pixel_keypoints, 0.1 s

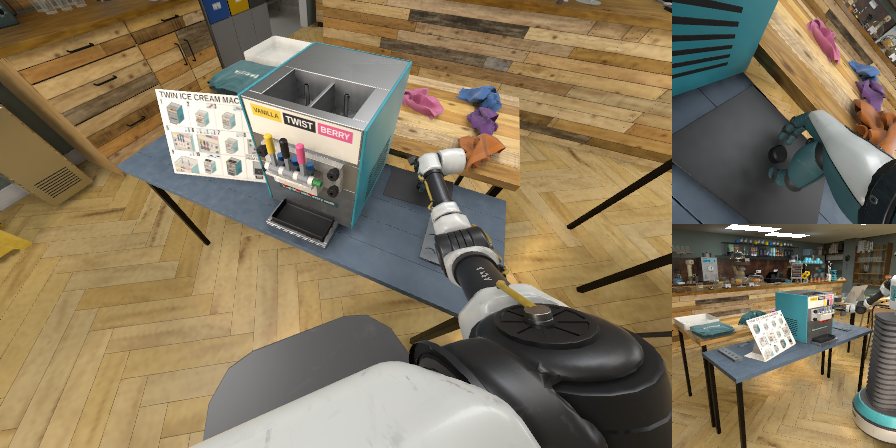R 335 -159 878, -2 57 82, 18 -81 56, 44, tips 15 17 124, 23 76 125, 6 76 125, -10 40 66, -21 39 60. Base. Head -20 52. Camera 1387, 2 -56 -83

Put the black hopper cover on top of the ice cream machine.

R594403507583450503583430510t500500500i500499500r500500500l500500500
